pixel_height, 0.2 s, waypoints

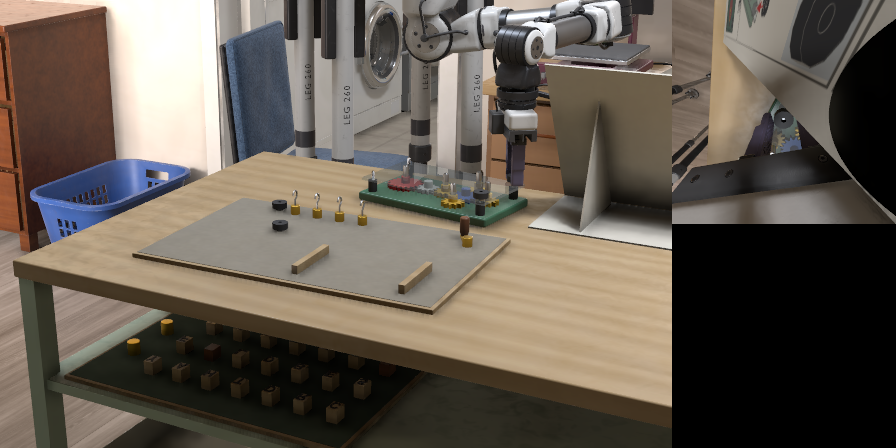R 302 544 1844, 1 100 0, 5 0 -100, 31. Base. Camera 604, 0 32 95, 100 1 0

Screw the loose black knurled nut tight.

R514174060500469500469 B500500500
